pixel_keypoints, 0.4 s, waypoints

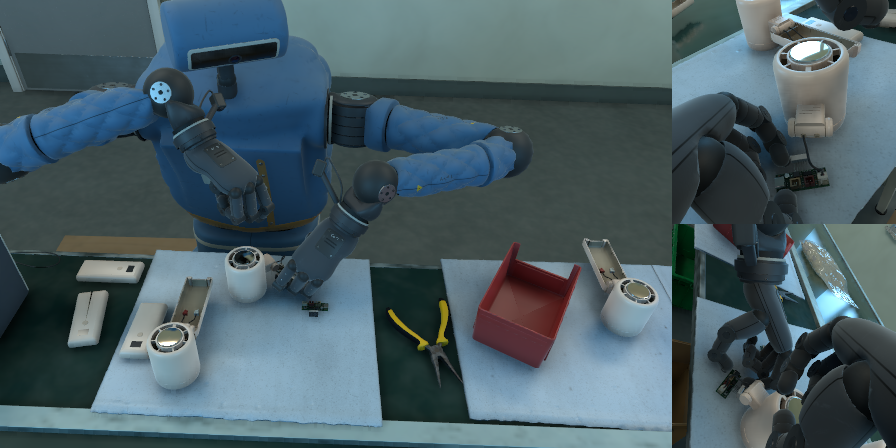R -148 -7 857, 1 82 57, 82 32 -48, 4, tips 17 32 107, 25 61 109, 6 44 75, -13 40 67. L -73 93 911, -38 53 76, 45 -61 65, 9, tips 17 -28 107, 26 -64 109, 6 -44 74, -13 -41 66. Camera 1418, 2 -76 -65

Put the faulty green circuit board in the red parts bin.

R398392501401489500412496500t500500500i500500500m500500500r500499500 L482526501460573498453587502t500496500i500506500m500500500r500500500
